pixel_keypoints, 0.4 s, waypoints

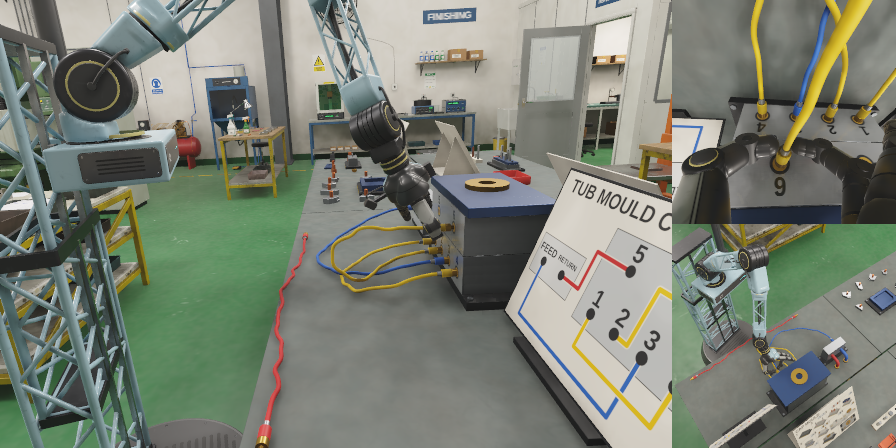R 221 19 965, 51 80 33, -7 -35 94, 13, tips 0 -18 158, 30 124 157, 0 18 160, -30 124 157. Camera 457, -5 -95 -30

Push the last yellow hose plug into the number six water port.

R576442498601511501598504494t500502500i500501500m500501500r500500500
